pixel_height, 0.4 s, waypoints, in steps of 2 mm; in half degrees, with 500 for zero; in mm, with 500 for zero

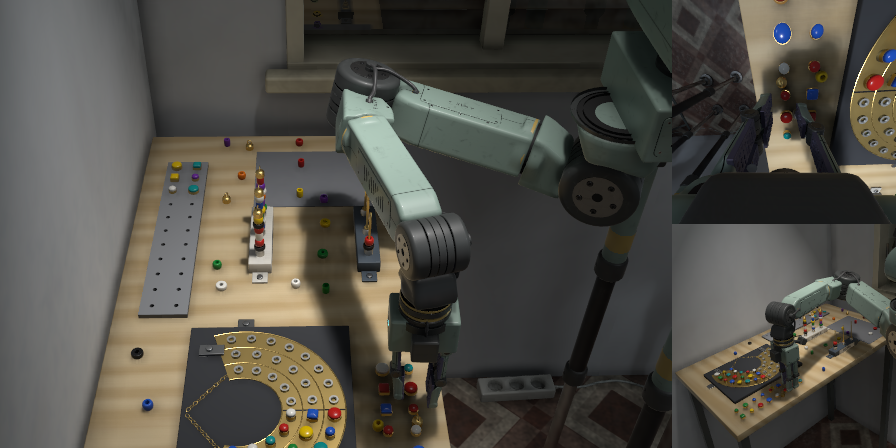R 120 890 714, 0 100 -1, -100 0 2, 30. Camera 1731, 1 65 76, 100 -2 0

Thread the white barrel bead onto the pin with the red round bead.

R414394411500500500500
